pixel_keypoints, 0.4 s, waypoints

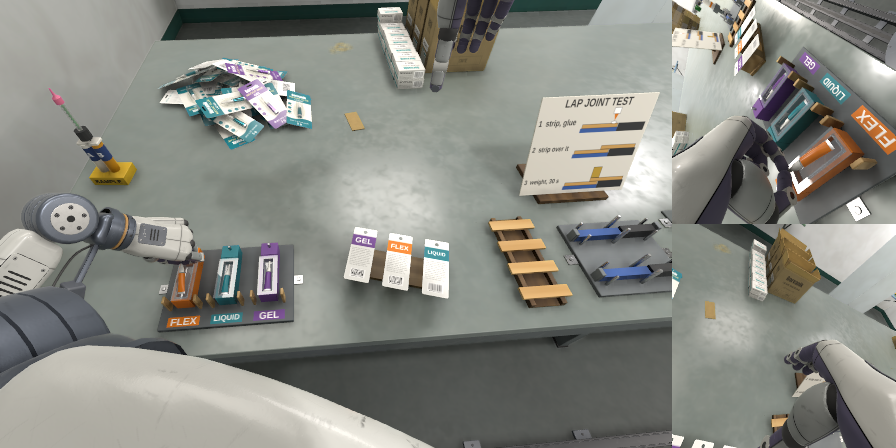R 151 -222 439, 0 60 80, 40 -73 55, 96, tips 15 -12 123, 21 106 124, 4 106 125, -13 107 122, -28 104 102. L -299 73 637, -11 36 93, -99 2 -12, 0, tips 18 -38 106, 19 -51 108, 6 -45 63, -10 -42 56, -22 -42 51. Base. Camera 619, 0 -60 -80

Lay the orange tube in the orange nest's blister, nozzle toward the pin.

R640113499 L331535528346561522358560523t501494497i501505497m500500500r499500501l500500500
